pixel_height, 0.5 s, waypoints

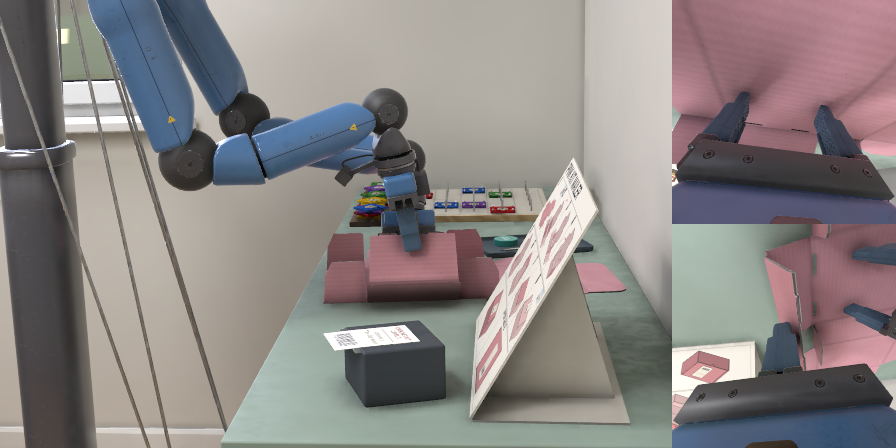R 111 400 1777, 18 98 5, 0 -5 100, 0. L 115 498 1914, 0 91 -42, 100 0 -1, 83. Base. Camera 517, -1 20 98, 100 4 0

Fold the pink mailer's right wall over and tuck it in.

R410230128495500501500 L409284010500500501501 B500500500
